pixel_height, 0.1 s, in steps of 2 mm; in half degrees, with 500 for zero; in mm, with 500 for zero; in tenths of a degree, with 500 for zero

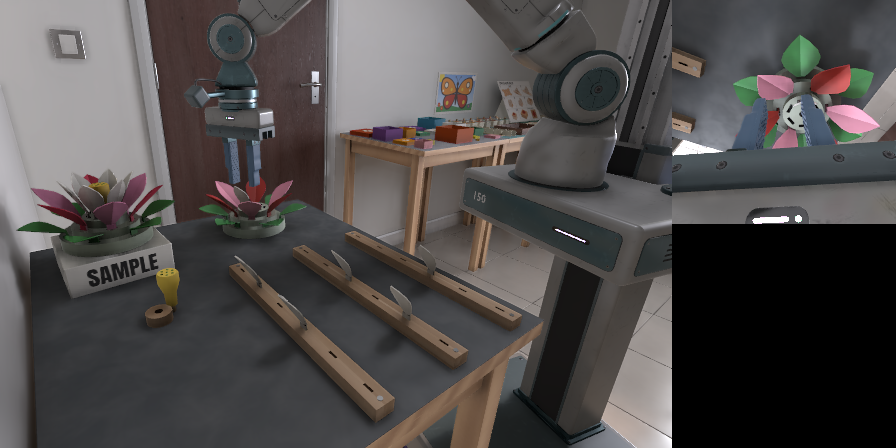R -161 181 673, 1 100 1, -91 1 42, 33. Base. Camera 1080, 1 37 93, 100 -2 0

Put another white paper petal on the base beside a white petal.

R242171456501503500503
